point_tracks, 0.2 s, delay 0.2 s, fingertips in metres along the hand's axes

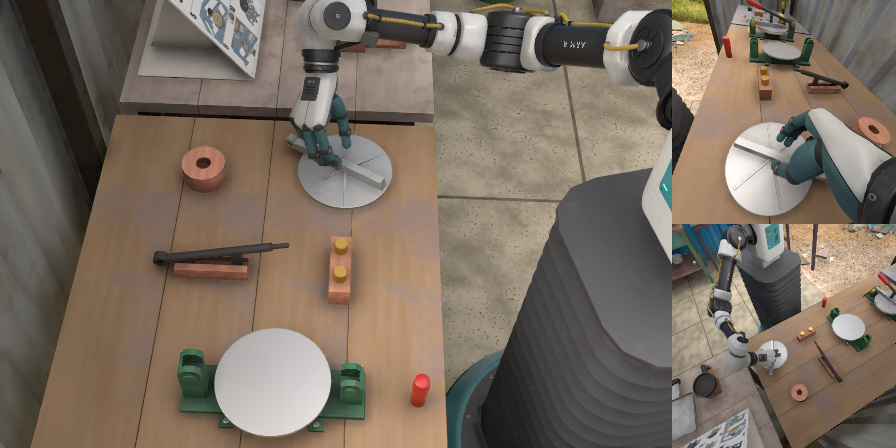R 5 -127 1430, 36 70 61, -51 70 -50, 28, tips 15 25 124, 24 68 125, 6 69 125, -10 40 66, -21 39 60. Base. Camera 1148, 1 -58 -82
0: (311.5, 93.6, 1.357)
1: (345.2, 140.0, 1.442)
2: (330.9, 158.4, 1.418)
3 thumb: (0.015, 0.025, 0.124)
4 index: (0.024, 0.068, 0.125)
5 middle: (0.006, 0.069, 0.125)
6 ring: (-0.010, 0.040, 0.066)
7 little: (-0.021, 0.039, 0.060)
base: (0.000, 0.000, 0.000)

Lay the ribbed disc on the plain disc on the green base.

0: (313.0, 104.6, 1.375)
1: (344.0, 152.6, 1.457)
2: (334.3, 165.2, 1.440)
3 thumb: (0.015, 0.034, 0.125)
4 index: (0.024, 0.062, 0.125)
5 middle: (0.006, 0.060, 0.125)
